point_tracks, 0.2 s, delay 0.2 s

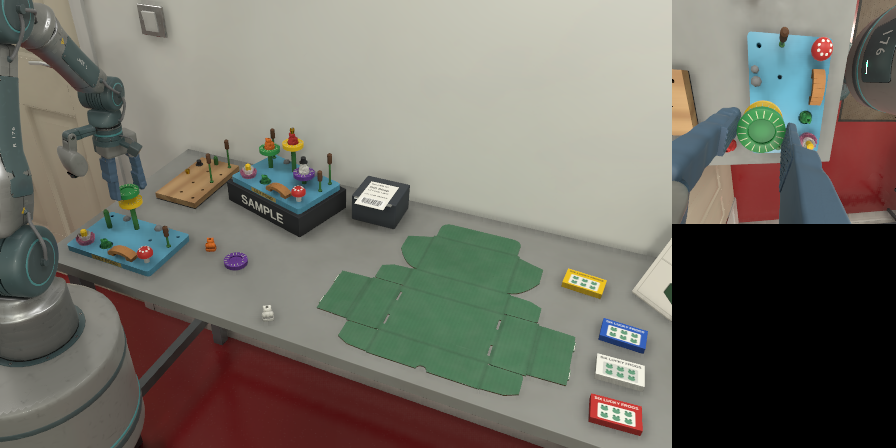R -520 -72 1447, -4 86 51, -63 37 -68, 53. Base. Camera 901, -1 -82 -57
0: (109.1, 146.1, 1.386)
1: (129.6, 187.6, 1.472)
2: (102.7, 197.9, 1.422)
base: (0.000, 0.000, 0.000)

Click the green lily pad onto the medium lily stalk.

0: (84.3, 149.2, 1.397)
1: (103.1, 190.1, 1.483)
2: (83.0, 200.9, 1.433)
